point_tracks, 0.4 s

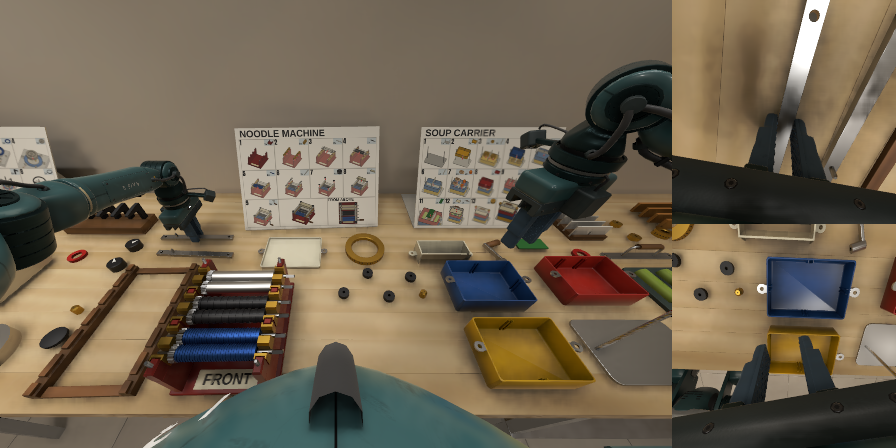R 309 22 375, -1 75 66, 96 -17 20, 32. L -420 35 676, 0 74 67, 0 67 -74, 16. Base. Head 0 42. Camera 492, 0 -74 -67
0: (569.9, 171.8, 0.296)
1: (507.0, 239.0, 0.370)
2: (531.7, 233.4, 0.380)
10: (176.9, 202.6, 0.596)
11: (193.0, 238.8, 0.663)
12: (198.5, 230.4, 0.689)
base: (0.000, 0.000, 0.000)
head: (-0.001, 0.733)

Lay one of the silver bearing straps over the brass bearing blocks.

0: (569.4, 171.9, 0.296)
1: (506.7, 239.0, 0.371)
2: (531.3, 233.4, 0.381)
10: (171.2, 192.2, 0.574)
11: (189.7, 228.9, 0.646)
12: (193.1, 224.1, 0.662)
